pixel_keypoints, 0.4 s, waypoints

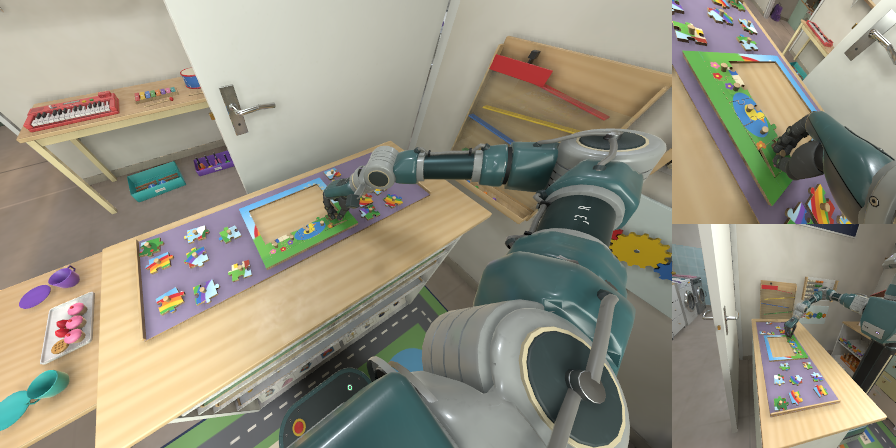R 2 -28 661, -1 64 77, -87 -39 31, 3, tips 16 38 124, 24 53 125, 6 58 125, -10 41 61, -21 40 55. Base. Camera 540, 0 -62 -78

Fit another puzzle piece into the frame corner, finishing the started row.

R499438491502486499497483494t500505499i500498499m501497499r500499501l500500500 B500501500
